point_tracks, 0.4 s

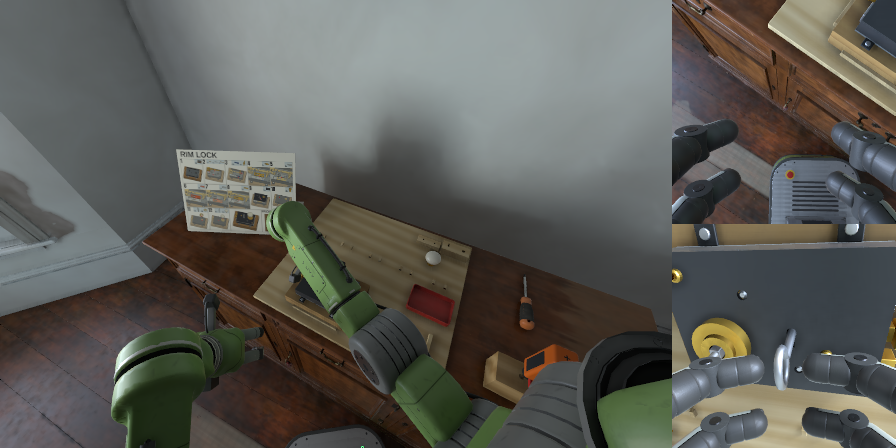R -28 139 743, 29 57 77, -85 -21 48, 21, tips 18 -18 131, 18 18 130, -18 18 131, -18 -18 131. L -202 242 518, -5 31 95, 99 -8 8, 58, tips 18 37 147, 18 -37 147, -18 -37 147, -18 37 147. Base. Camera 1694, 0 -68 -73
0: (310.3, 250.8, 0.651)
1: (331.4, 273.2, 0.733)
2: (319.7, 269.0, 0.753)
3: (0.018, -0.018, 0.131)
4: (0.018, 0.018, 0.130)
5: (-0.018, 0.018, 0.131)
6: (-0.018, -0.018, 0.131)
10: (210.4, 352.4, 0.404)
11: (254.5, 340.2, 0.521)
12: (214.9, 344.9, 0.515)
13: (0.018, 0.037, 0.147)
14: (0.018, -0.037, 0.147)
15: (-0.018, -0.037, 0.147)
16: (-0.018, 0.037, 0.147)
base: (0.000, 0.000, 0.000)

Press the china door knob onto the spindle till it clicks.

0: (309.9, 246.1, 0.636)
1: (331.5, 269.6, 0.718)
2: (319.4, 265.3, 0.738)
4: (0.018, 0.019, 0.131)
10: (210.5, 352.5, 0.404)
11: (254.6, 340.3, 0.521)
12: (215.0, 344.9, 0.515)
14: (0.018, -0.037, 0.146)
16: (-0.018, 0.038, 0.147)
